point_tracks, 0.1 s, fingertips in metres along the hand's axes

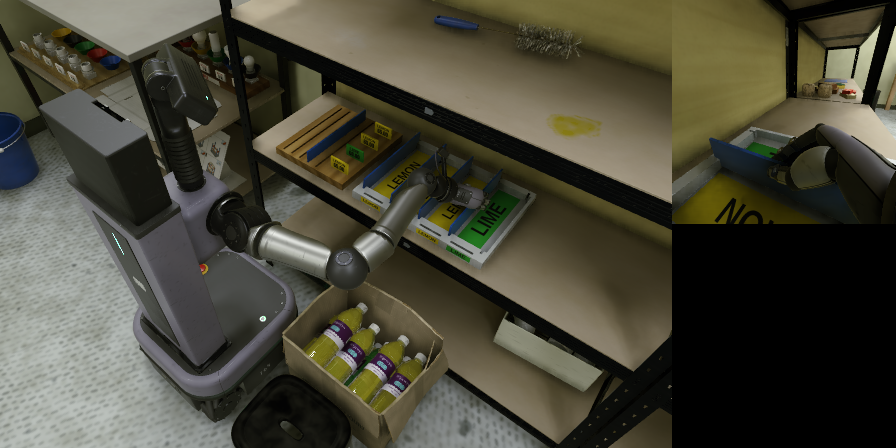R 378 -76 1245, 52 -1 86, 79 40 -47, 1, tips 13 32 105, 17 46 106, 3 45 106, -10 45 102. Base. Camera 1521, 0 -67 -74
0: (466.4, 192.1, 1.142)
1: (475.5, 192.7, 1.250)
2: (482.8, 195.6, 1.240)
3 thumb: (0.013, 0.032, 0.105)
4 index: (0.017, 0.046, 0.106)
5 middle: (0.003, 0.045, 0.106)
6 ring: (-0.010, 0.045, 0.102)
base: (0.000, 0.000, 0.000)

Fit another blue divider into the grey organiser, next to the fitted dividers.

0: (466.5, 192.6, 1.145)
1: (475.0, 193.4, 1.253)
2: (482.9, 196.5, 1.243)
3 thumb: (0.013, 0.031, 0.105)
4 index: (0.017, 0.048, 0.106)
5 middle: (0.004, 0.047, 0.106)
6 ring: (-0.010, 0.047, 0.102)
